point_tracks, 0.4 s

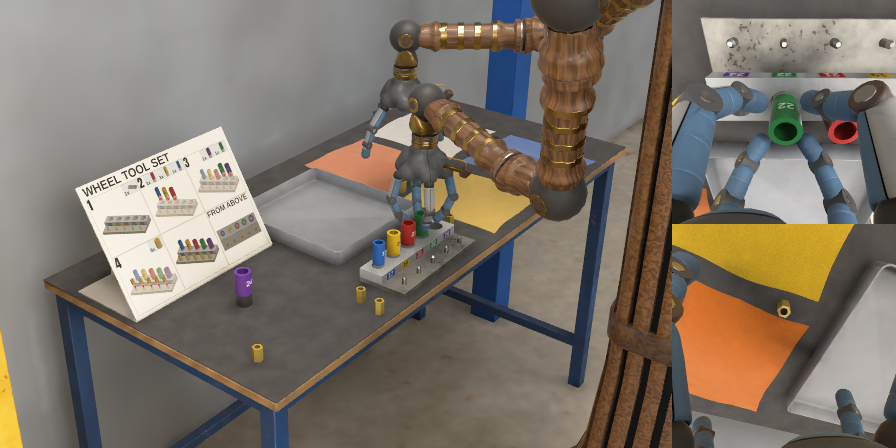R 172 -205 2569, 1 88 47, -88 23 -41, 195, tips 0 -110 179, 146 0 157, 0 109 179, -146 0 157. L 198 -18 2324, 0 89 46, 14 46 -88, 52, tips 0 36 179, 35 0 178, 0 -36 179, -35 0 178. Base. Camera 1166, 0 -88 -47
0: (403.5, 98.5, 2.512)
1: (437.7, 134.6, 2.613)
2: (365.7, 151.0, 2.524)
3: (0.000, -0.110, 0.179)
4: (0.146, 0.000, 0.157)
5: (0.000, 0.109, 0.179)
6: (-0.146, 0.000, 0.157)
10: (422.6, 168.2, 2.268)
11: (423.9, 222.6, 2.293)
12: (417.3, 208.5, 2.356)
13: (0.000, 0.036, 0.179)
14: (0.035, 0.000, 0.178)
15: (0.000, -0.036, 0.179)
16: (-0.035, 0.000, 0.178)
base: (0.000, 0.000, 0.000)

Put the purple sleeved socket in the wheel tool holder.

0: (403.6, 98.5, 2.512)
1: (437.7, 134.6, 2.613)
2: (365.8, 151.0, 2.524)
10: (423.2, 161.1, 2.260)
11: (424.7, 216.4, 2.282)
12: (417.6, 201.3, 2.350)
13: (0.000, 0.039, 0.179)
14: (0.039, 0.000, 0.178)
15: (0.000, -0.039, 0.179)
16: (-0.040, 0.000, 0.178)
